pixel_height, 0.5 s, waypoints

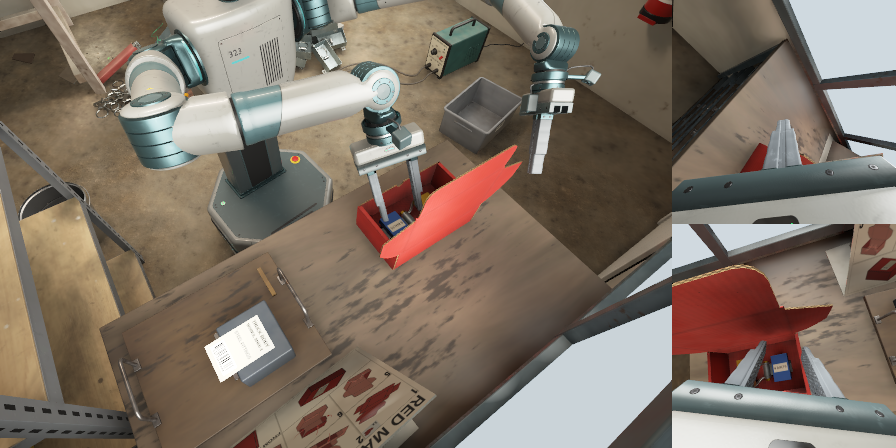R 138 627 413, 29 89 -34, -95 21 -25, 63. L 456 639 531, -2 70 -71, -2 -71 -70, 0. Base. Camera 811, 0 86 51, 100 0 0

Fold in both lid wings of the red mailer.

R376230204470426497497 L529167171500500500501 B500500500
